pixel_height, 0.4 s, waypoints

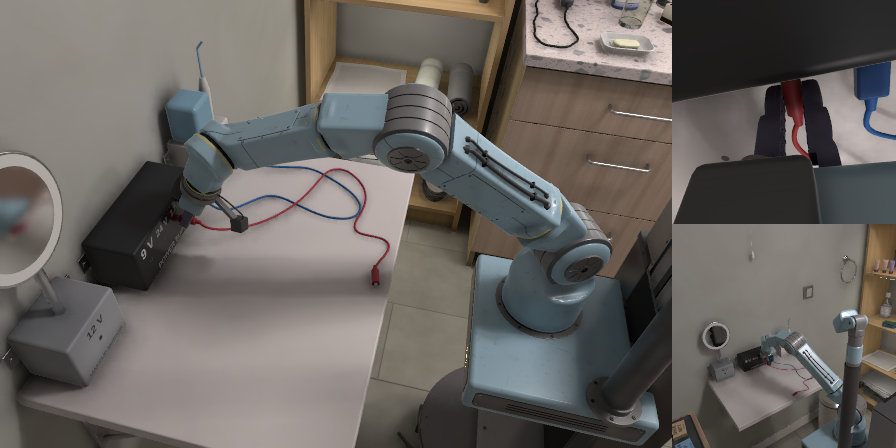R -261 712 717, -42 90 10, 25 1 97, 13. Camera 770, 2 71 71, 100 -2 0

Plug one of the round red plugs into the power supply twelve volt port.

R181217059500500500487
